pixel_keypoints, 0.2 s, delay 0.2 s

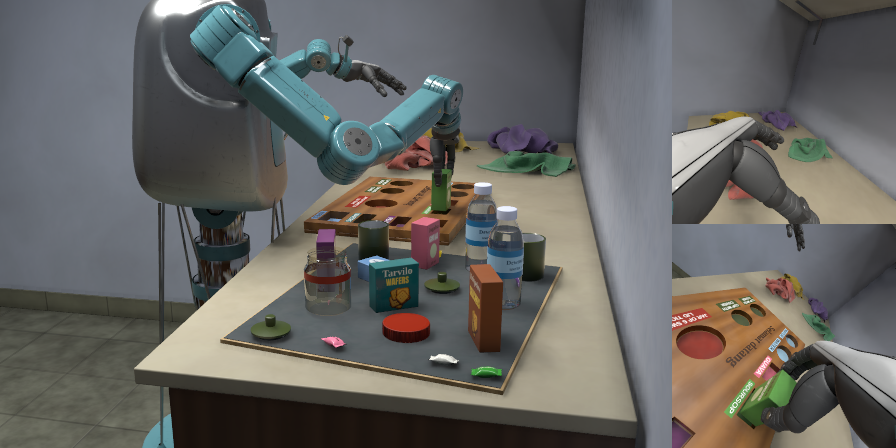R 235 -104 1697, 0 96 28, 35 -27 90, 43, tips 16 17 124, 24 75 126, 6 75 125. L 154 -362 2079, 73 64 -22, -48 26 -84, 96, tips 15 12 123, 21 -106 124, 4 -106 125. Base. Camera 484, -2 -96 -28

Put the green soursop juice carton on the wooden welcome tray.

R606362504602445507606439499t501510499i499495499m500495499 L523261500
